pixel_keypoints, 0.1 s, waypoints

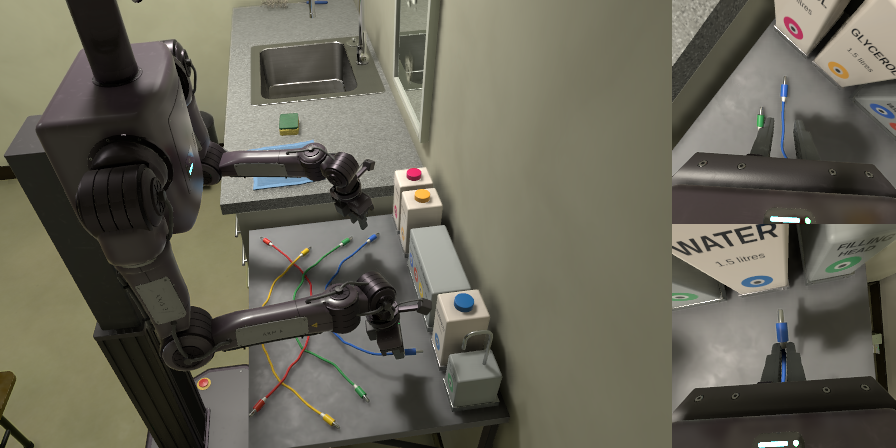R 138 280 1163, 30 70 65, 3 67 -74, 6. L 62 -7 1422, 23 59 77, 67 47 -57, 26. Base. Camera 1057, -5 -74 -67

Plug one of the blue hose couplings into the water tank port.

R558631514569672512571683517 L512453500528501500516489500 B500500500
